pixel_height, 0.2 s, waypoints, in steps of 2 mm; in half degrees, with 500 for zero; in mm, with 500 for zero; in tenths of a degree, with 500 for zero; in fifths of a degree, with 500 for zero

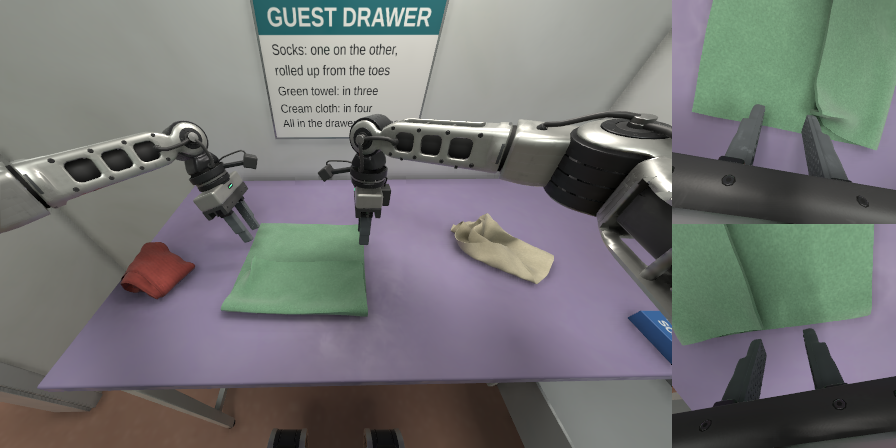R 61 360 357, 0 99 -16, 4 16 99, 38. L -195 360 365, 37 92 -16, -2 -16 -99, 38. Base. Head 0 43. Camera 1247, 0 68 73, 100 0 0

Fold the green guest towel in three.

R361214449505500500500 L254212449505505530500 B500500500
